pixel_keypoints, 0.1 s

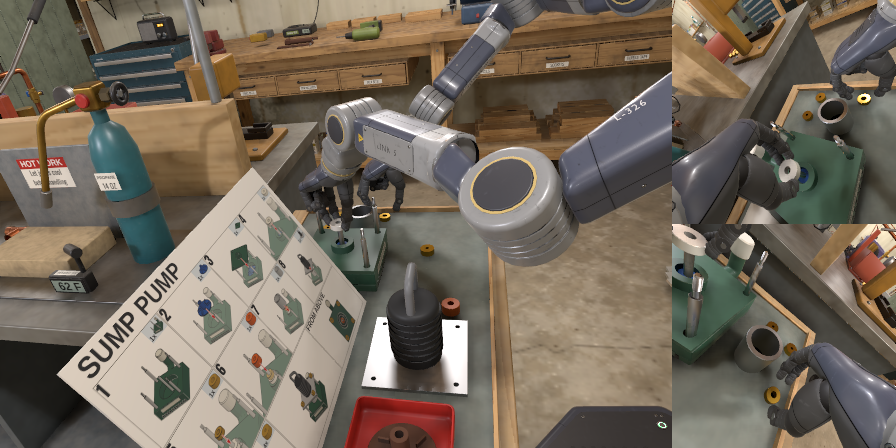R 106 -40 1067, 16 86 49, -96 2 27, 36, tips 15 21 124, 23 72 125, 6 73 125, -10 40 66, -21 39 60. L 3 -8 887, 15 86 49, 59 32 -74, 24, tips 15 -25 124, 24 -63 126, 6 -65 125, -10 -43 56, -22 -42 51. Base. Camera 546, -15 -86 -49

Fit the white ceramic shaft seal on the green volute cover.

R541396500557471501536472499t500500500i500499499m500499500r500500499l500500499 L492405502506498508497491496t502482495i498509497m499507497r500500500l501501500 B500500500
